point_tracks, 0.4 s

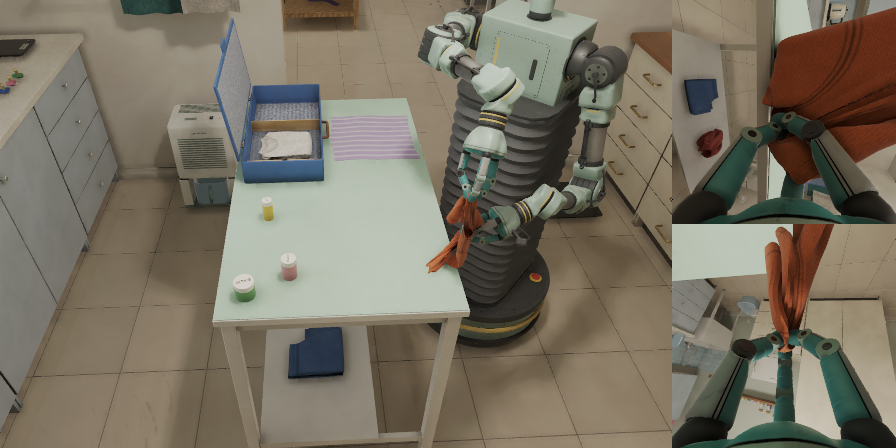R 304 -66 1205, -24 96 13, 81 28 -51, 1, tips 0 -5 147, 7 7 147, -8 6 149. L 347 40 1444, -91 42 -1, -10 -26 -96, 16, tips 0 -8 142, -16 -7 139, -12 20 144. Base. Camera 1855, -1 -75 -66
0: (485.8, 140.8, 1.189)
1: (466.4, 192.2, 1.211)
2: (475.0, 194.5, 1.200)
3: (0.000, -0.005, 0.147)
4: (0.007, 0.007, 0.147)
5: (-0.008, 0.006, 0.149)
10: (504.6, 218.9, 1.446)
11: (465.1, 236.2, 1.427)
12: (463.4, 239.3, 1.462)
13: (0.000, -0.008, 0.142)
14: (-0.016, -0.007, 0.139)
15: (-0.012, 0.020, 0.144)
base: (0.000, 0.000, 0.000)

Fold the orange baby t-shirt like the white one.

0: (487.6, 138.0, 1.189)
1: (458.1, 186.9, 1.222)
2: (487.1, 194.4, 1.187)
3: (0.000, 0.027, 0.123)
4: (-0.030, -0.016, 0.110)
5: (0.031, -0.018, 0.109)
10: (507.9, 216.2, 1.454)
11: (469.3, 230.9, 1.417)
12: (465.7, 237.4, 1.488)
13: (0.000, -0.028, 0.125)
14: (-0.031, 0.018, 0.114)
15: (0.035, 0.020, 0.107)
